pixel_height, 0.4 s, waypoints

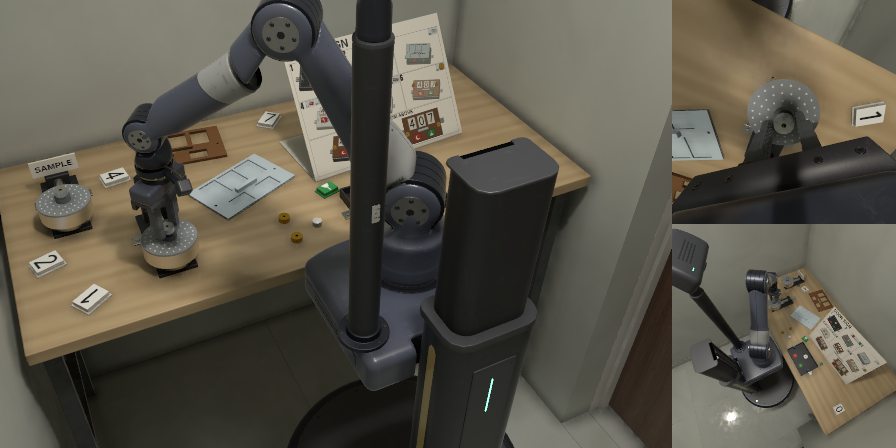R -331 900 1064, 0 100 1, -43 0 -90, 34. Base. Camera 994, 0 64 76, 100 0 0

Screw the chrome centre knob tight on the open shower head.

R166225093500501500468 B501500500
